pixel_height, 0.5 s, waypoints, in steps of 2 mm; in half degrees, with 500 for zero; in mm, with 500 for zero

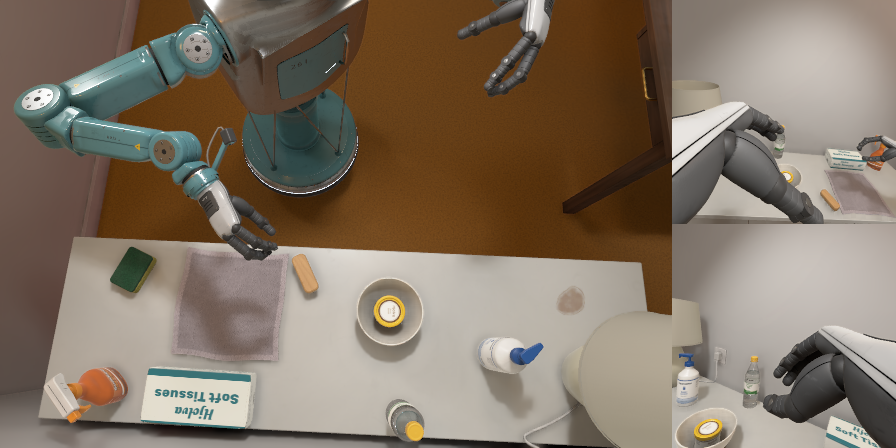R -121 792 179, 71 64 -30, 8 -49 -87, 24, tips 15 27 124, 21 66 126, 4 66 125. L 227 633 437, -75 59 -32, -26 18 95, 96, tips 15 12 123, 21 -106 124, 4 -106 125. Camera 1893, 0 97 25, 100 0 0

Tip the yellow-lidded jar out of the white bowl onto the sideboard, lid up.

R309272514462455531500t500500500i500500500m500500501 L477058630
